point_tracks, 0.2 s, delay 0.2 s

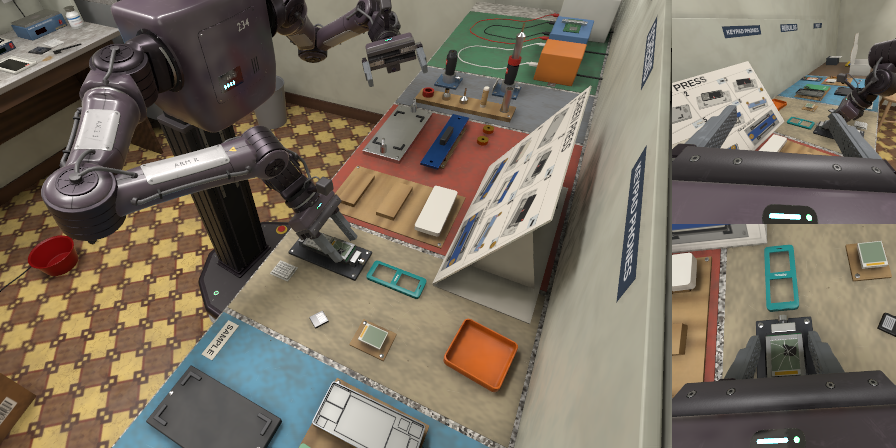R 16 46 868, 61 73 32, -48 66 -58, 56. L 136 -336 915, 6 77 -63, -97 20 15, 110. Base. Camera 712, -6 -68 -73
0: (307.0, 202.5, 0.829)
1: (350.9, 232.5, 0.890)
2: (333.9, 257.3, 0.846)
10: (388.2, 45.7, 0.991)
11: (367.5, 79.8, 0.925)
12: (425.1, 64.9, 0.905)
base: (0.000, 0.000, 0.000)

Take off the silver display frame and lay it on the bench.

0: (307.1, 203.4, 0.831)
1: (346.6, 239.5, 0.880)
2: (338.6, 251.3, 0.859)
10: (388.1, 45.7, 0.991)
11: (367.4, 79.8, 0.925)
12: (425.1, 64.8, 0.905)
